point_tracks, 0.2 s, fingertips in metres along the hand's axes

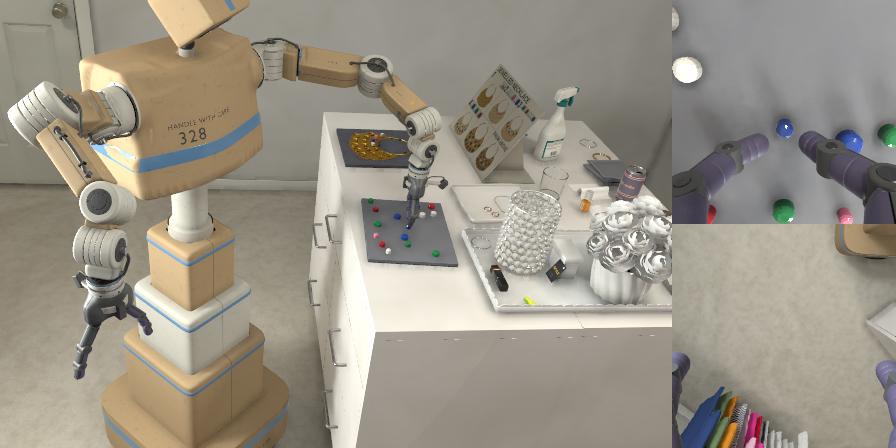R -405 230 1190, -9 82 56, 62 -40 68, 126, tips 0 -74 146, 0 74 147. L 214 -17 1879, -9 82 56, 1 57 -82, 20, tips 0 19 146, 0 -18 147. Base. Camera 1071, 9 -82 -56
0: (107.2, 299.0, 1.122)
1: (78.9, 370.2, 1.140)
2: (146.6, 328.0, 1.240)
3 thumb: (0.000, -0.074, 0.146)
4 index: (0.000, 0.074, 0.147)
10: (415.6, 181.5, 1.812)
11: (409.5, 220.9, 1.863)
12: (408.0, 213.2, 1.896)
13 thumb: (0.000, 0.019, 0.146)
14 index: (0.000, -0.018, 0.147)
base: (0.000, 0.000, 0.000)

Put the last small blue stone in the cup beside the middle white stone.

0: (107.3, 299.0, 1.122)
1: (78.9, 370.3, 1.140)
2: (146.6, 328.1, 1.240)
10: (415.4, 184.3, 1.816)
11: (409.3, 223.6, 1.867)
12: (407.8, 215.8, 1.900)
14 index: (0.000, -0.017, 0.146)
